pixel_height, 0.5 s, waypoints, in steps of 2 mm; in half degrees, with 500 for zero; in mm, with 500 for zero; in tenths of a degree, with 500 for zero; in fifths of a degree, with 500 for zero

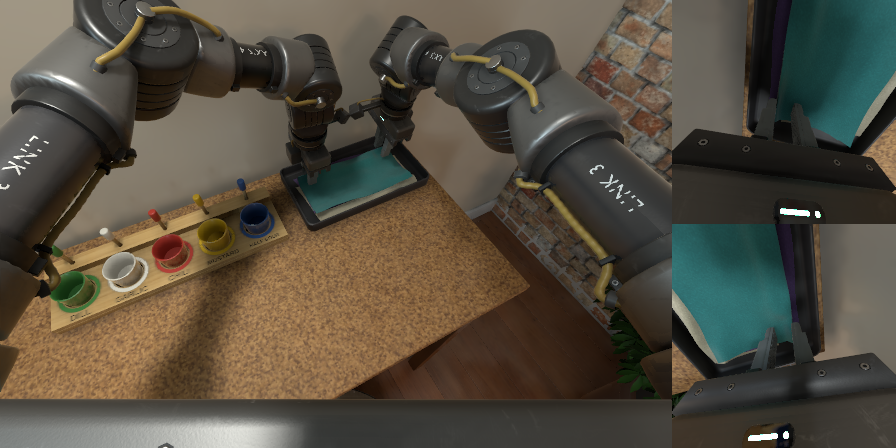R 113 554 599, -7 99 14, -45 -16 88, 22. L -61 555 511, -7 99 14, 44 15 -88, 22. Base. Head 0 56. Camera 1440, 0 83 56, 100 0 0

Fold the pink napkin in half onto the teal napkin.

R384137459502500501500 L308165458501500501500 B500500500 E500500
